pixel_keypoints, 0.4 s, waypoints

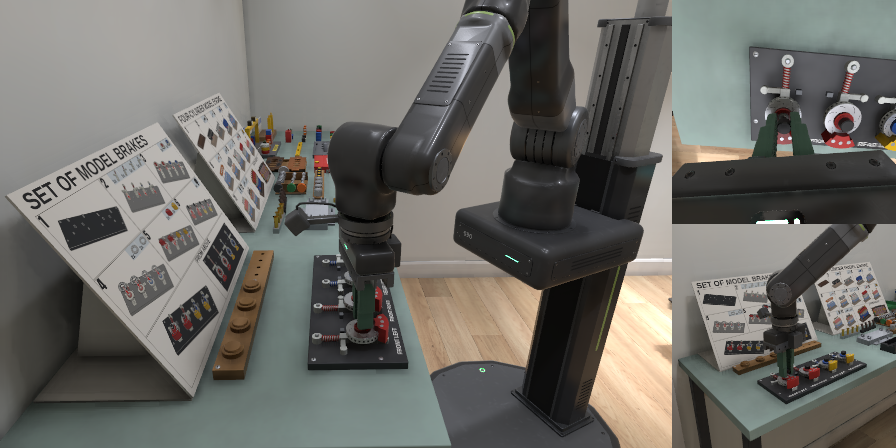R 37 125 611, 0 92 38, -19 -38 91, 15. Base. Camera 405, 0 -92 -38

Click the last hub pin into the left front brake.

R528513497528637508525625487 B500500500
